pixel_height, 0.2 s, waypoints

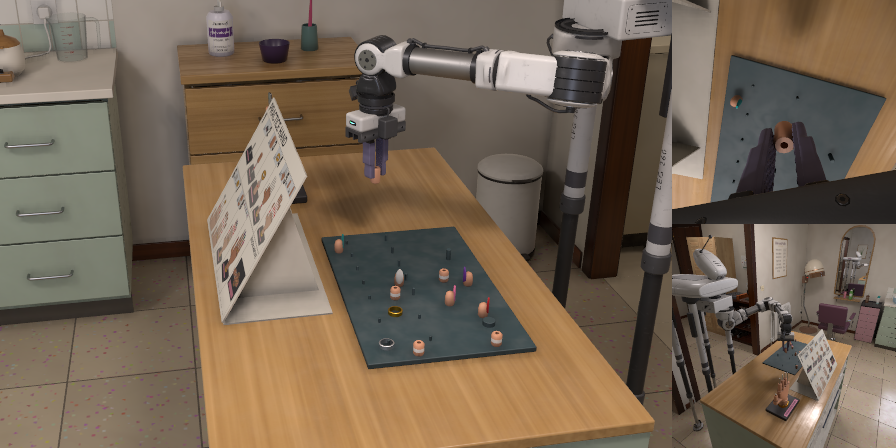R 73 660 1625, 0 100 -1, 78 0 62, 18. Base. Camera 825, 0 43 90, 100 0 0

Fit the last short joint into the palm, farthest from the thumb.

R357148186501512500483 B500500500
